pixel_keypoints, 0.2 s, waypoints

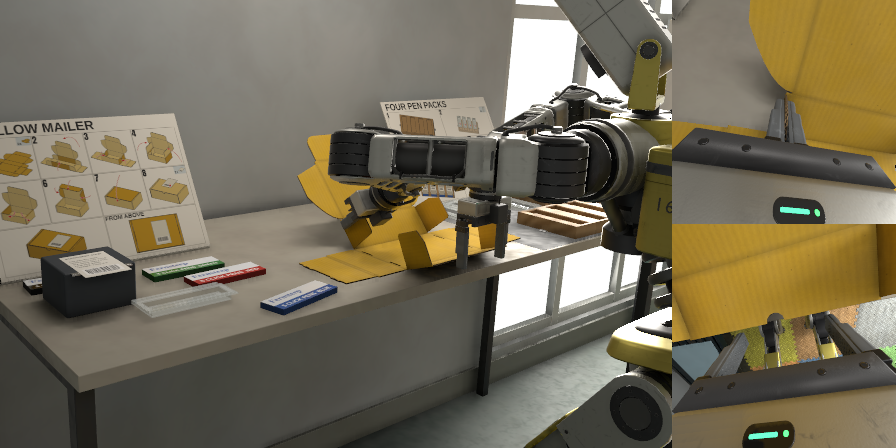R 288 65 1509, -2 97 25, 76 -15 64, 108. L 27 -3 1614, -53 42 73, 76 -15 64, 2. Base. Camera 474, 4 -96 -26

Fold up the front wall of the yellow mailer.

R644457506619553506660536506 L544461500516495501506498499 B500500500
